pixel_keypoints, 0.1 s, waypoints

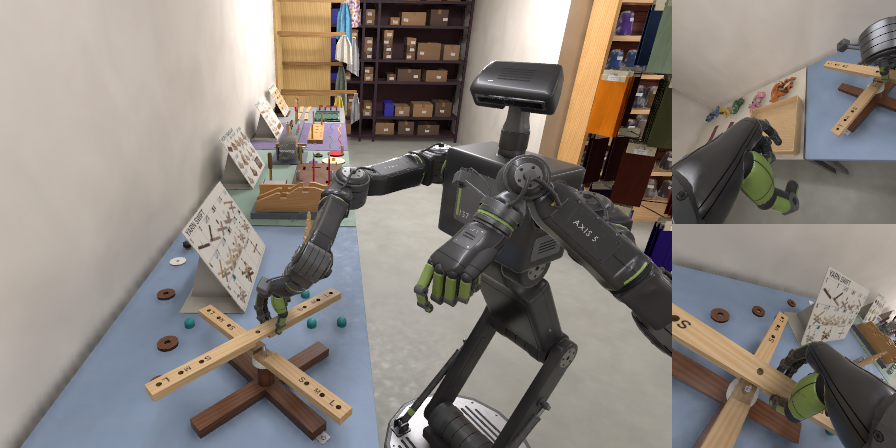R -144 227 981, -5 93 37, -70 -30 65, 30, tips 17 25 124, 25 69 125, 7 69 125, -10 43 56, -22 42 51. L 175 126 684, -2 91 41, 87 -19 46, 38, tips 15 -11 114, 15 -83 115, 6 -43 74, -10 -40 66, -21 -39 59. Base. Camera 772, 1 -91 -42

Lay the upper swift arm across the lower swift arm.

R440582495445657499435647489t503539483i497479493m498480491r500500501l500500500 L618515501620609499595623502t500499500i500500500m500500499r500501500l501501499 B500500500
